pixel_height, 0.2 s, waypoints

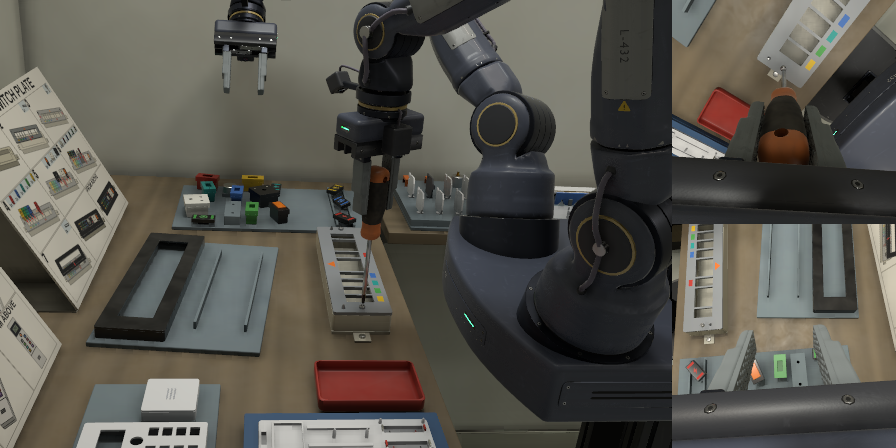R -145 264 1240, 6 75 -66, -100 0 -9, 49. L 74 329 875, 0 100 0, 81 0 59, 33. Base. Camera 529, 3 38 92, 100 -7 0

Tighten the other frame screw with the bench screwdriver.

R243085265 L372200200500445500467
